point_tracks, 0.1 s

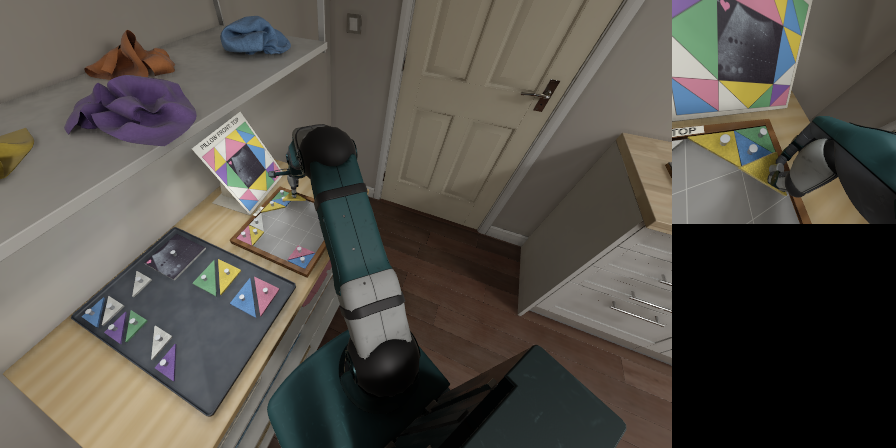R -159 -120 1009, -7 74 67, -17 -67 73, 3, tips 15 33 124, 16 59 125, 6 44 71. Base. Camera 769, 0 -65 -76
0: (292.1, 162.9, 0.929)
1: (293.3, 193.0, 1.001)
2: (292.9, 189.4, 1.018)
3: (0.015, 0.033, 0.124)
4: (0.016, 0.059, 0.125)
5: (0.006, 0.044, 0.071)
base: (0.000, 0.000, 0.000)

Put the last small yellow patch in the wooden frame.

0: (297.1, 166.9, 0.954)
1: (297.5, 195.8, 1.026)
2: (297.3, 192.6, 1.041)
3: (0.015, 0.036, 0.124)
4: (0.016, 0.058, 0.125)
